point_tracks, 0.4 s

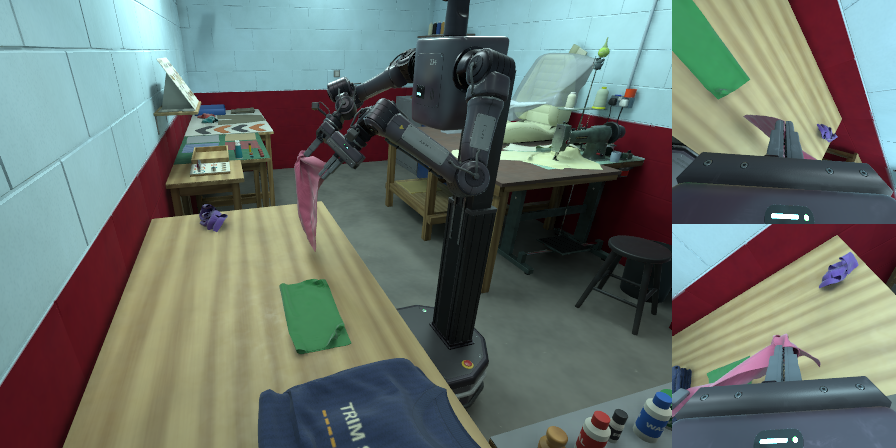R -100 -247 1311, -65 76 4, -6 -10 99, 2. L -36 -149 1116, -67 70 24, -69 -71 15, 2. Base. Camera 1463, 0 -91 -42
0: (328.7, 126.5, 1.306)
1: (306.5, 152.5, 1.300)
2: (306.7, 153.0, 1.322)
10: (350.4, 143.2, 1.088)
11: (320.6, 170.8, 1.118)
12: (325.6, 175.9, 1.115)
base: (0.000, 0.000, 0.000)

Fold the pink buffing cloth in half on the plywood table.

0: (328.7, 126.5, 1.306)
1: (306.5, 152.5, 1.300)
2: (306.6, 153.0, 1.321)
10: (350.4, 143.2, 1.088)
11: (320.9, 171.1, 1.118)
12: (325.5, 175.7, 1.115)
